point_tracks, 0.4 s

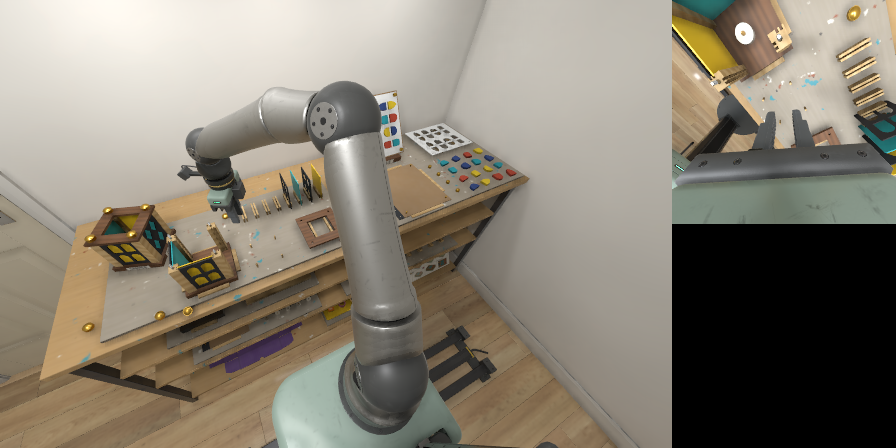R -284 -25 715, 0 65 76, 1 -76 65, 22. Base. Camera 726, 0 -65 -76
0: (221.4, 181.8, 0.624)
1: (233.9, 219.8, 0.702)
2: (237.8, 208.9, 0.729)
base: (0.000, 0.000, 0.000)

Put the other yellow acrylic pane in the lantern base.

0: (259.1, 158.4, 0.691)
1: (264.1, 195.0, 0.770)
2: (271.9, 186.8, 0.795)
